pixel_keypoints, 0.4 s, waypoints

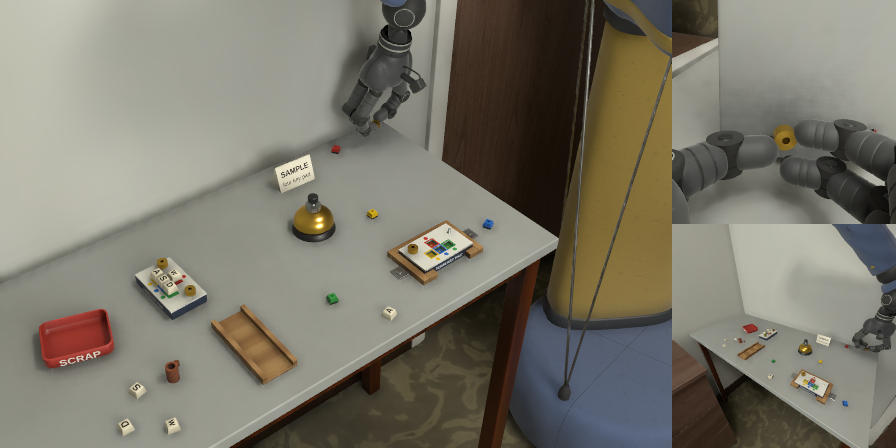R 71 -196 1623, -18 68 71, -73 39 -56, 6, tips 0 -16 158, 15 17 160, -15 8 159. Camera 919, 0 -77 -64

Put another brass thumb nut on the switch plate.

R554276483542347483538355483t500501500i500497498m500500500
